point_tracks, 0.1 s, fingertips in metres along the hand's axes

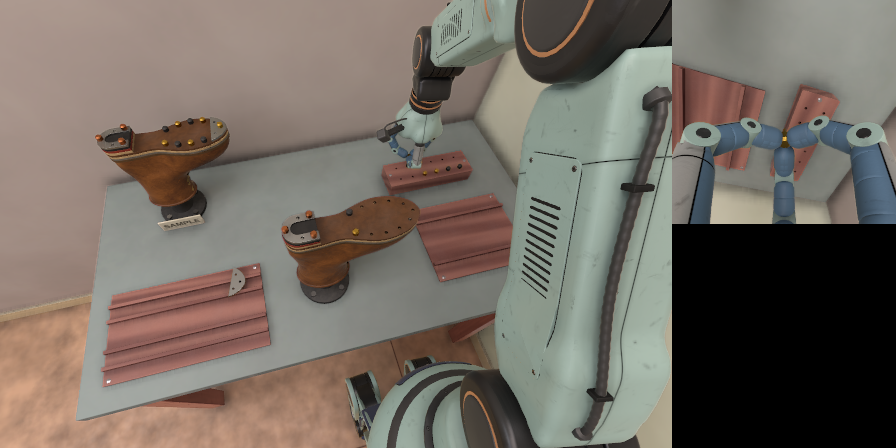R 165 -149 733, -1 50 87, -2 -87 50, 6, tips 0 -10 132, 10 6 132, -10 6 132. Base. Head -14 60. Camera 747, 0 -50 -86
0: (420.0, 115.6, 0.630)
1: (408.4, 161.7, 0.727)
2: (406.9, 152.8, 0.740)
3 thumb: (0.000, -0.010, 0.132)
4 index: (0.010, 0.006, 0.132)
5 middle: (-0.010, 0.006, 0.132)
base: (0.000, 0.000, 0.000)
head: (-0.246, 1.043)

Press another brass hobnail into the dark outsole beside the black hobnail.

0: (412.5, 116.3, 0.588)
1: (401.2, 168.3, 0.681)
2: (400.0, 153.3, 0.702)
3 thumb: (0.000, 0.012, 0.110)
4 index: (-0.019, -0.011, 0.094)
5 middle: (0.020, -0.012, 0.095)
